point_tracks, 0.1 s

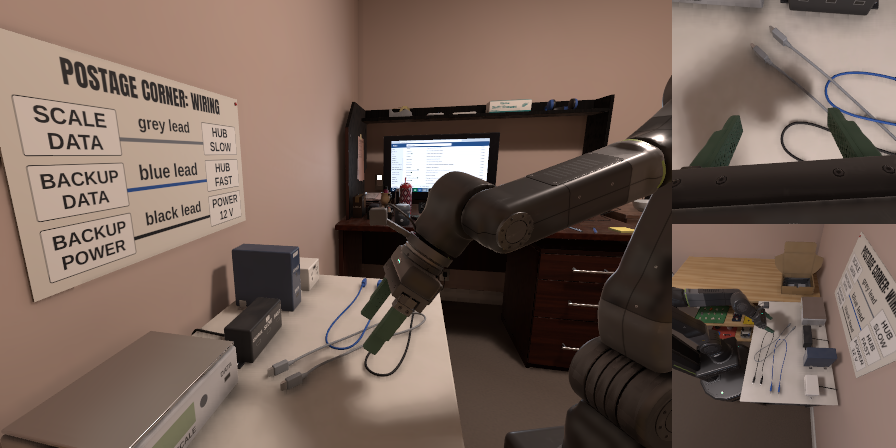R 53 153 495, -54 82 19, 4 -21 98, 87. Camera 334, -2 -98 -21
0: (417.7, 261.6, 0.471)
1: (373.0, 344.8, 0.442)
2: (368.4, 308.4, 0.547)

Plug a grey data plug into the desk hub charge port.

0: (402.4, 259.9, 0.488)
1: (361.0, 337.0, 0.463)
2: (352.3, 311.4, 0.539)
